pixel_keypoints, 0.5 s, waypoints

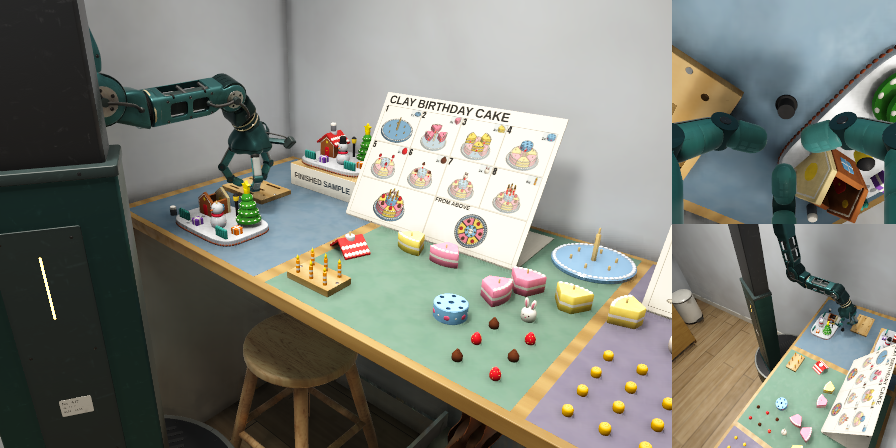R -203 -86 1271, -8 89 44, -58 32 -75, 28, tips 0 -23 136, 20 11 136, -19 11 136. Base. Camera 498, 0 -91 -41

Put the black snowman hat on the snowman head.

R416409519423473521408484518t500500500i500500500m500500500 B500500500
